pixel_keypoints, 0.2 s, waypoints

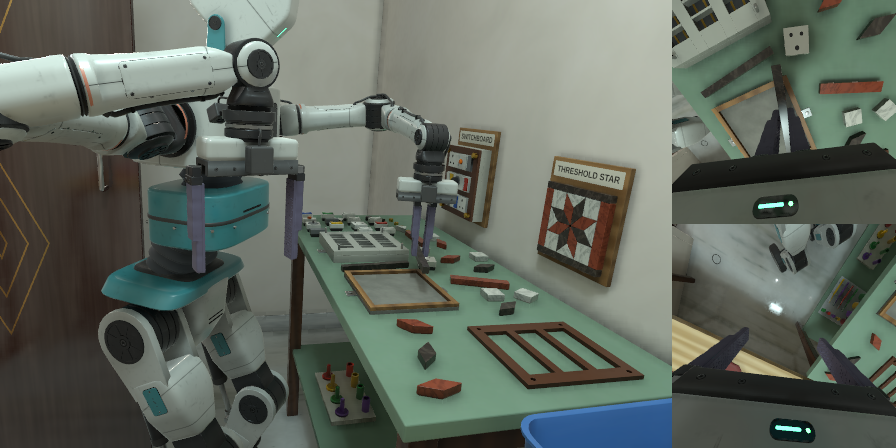R -126 45 652, -6 97 24, 83 -9 55, 128. L 195 61 1062, -6 97 25, 100 7 -2, 14. Base. Camera 392, 6 -97 -25

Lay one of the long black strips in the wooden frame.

R412421500360556500456536500 L589467471587546471579545471
